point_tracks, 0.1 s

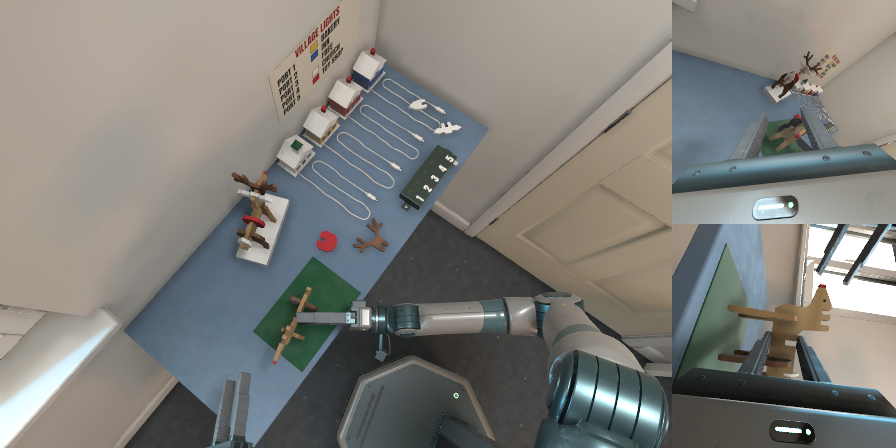R -83 233 996, -100 -2 0, 1 -30 -95, 47. L -211 337 857, 1 -80 60, 60 -47 -65, 62. Base. Camera 1119, 1 -30 -95
0: (349.8, 318.2, 0.996)
1: (302.2, 318.4, 1.028)
2: (300.2, 316.3, 0.964)
10: (226.1, 445.7, 0.785)
11: (244.4, 377.4, 0.831)
12: (227.5, 385.9, 0.883)
base: (0.000, 0.000, 0.000)

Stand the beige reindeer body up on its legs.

0: (349.9, 318.4, 0.997)
1: (302.2, 318.5, 1.024)
2: (300.4, 316.6, 0.970)
10: (226.2, 445.8, 0.785)
11: (244.5, 377.5, 0.830)
12: (227.6, 385.9, 0.883)
